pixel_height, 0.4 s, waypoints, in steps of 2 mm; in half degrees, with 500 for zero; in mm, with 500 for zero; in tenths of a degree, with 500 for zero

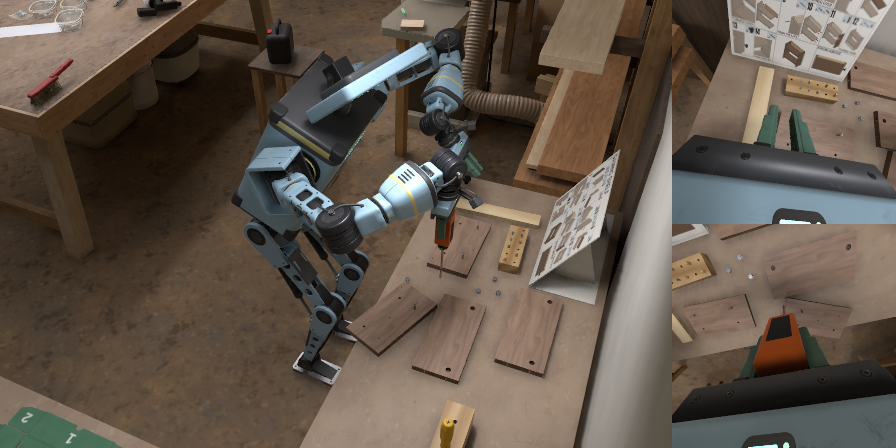R 226 1218 1287, 0 100 0, -42 0 -91, 42. L 379 1319 1653, 65 70 -29, -41 0 -91, 18. Base. Camera 2312, -3 68 73, 100 5 0

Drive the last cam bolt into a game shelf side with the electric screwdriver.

R408273520500500500490 L476170497 B500500500
